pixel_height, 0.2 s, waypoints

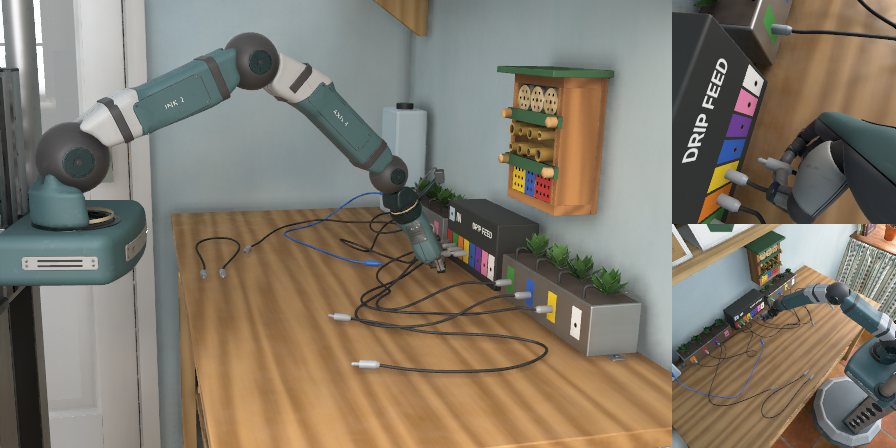R 227 437 1620, 43 51 75, 16 77 -62, 0, tips 19 36 106, 18 57 108, 7 46 62. Base. Camera 479, 0 22 97, 100 -2 0

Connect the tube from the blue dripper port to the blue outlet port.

R449259033500500500501t502523484i505478483m500500499 B500500500
